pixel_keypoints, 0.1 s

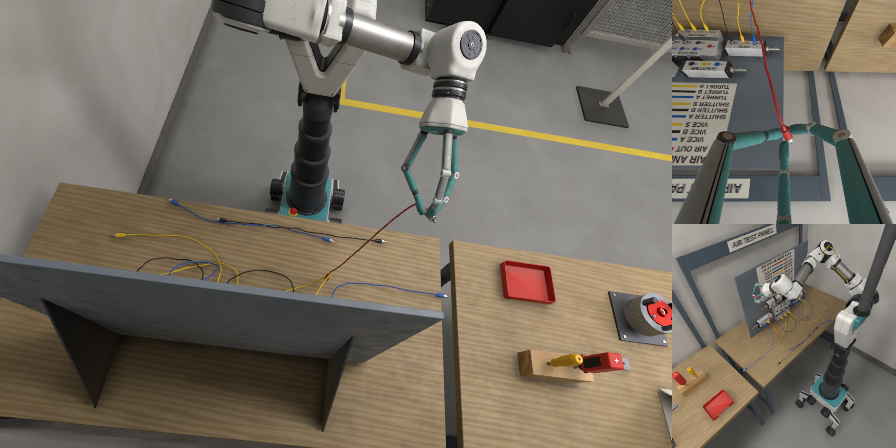R 174 -26 712, -14 98 16, 89 20 -41, 14, tips 0 -8 199, 15 6 199, -13 8 199. Base. Camera 1964, 13 -44 -89

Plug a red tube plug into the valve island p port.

R628393504614487501625488510t500507498i489491495m500500500 B500500500
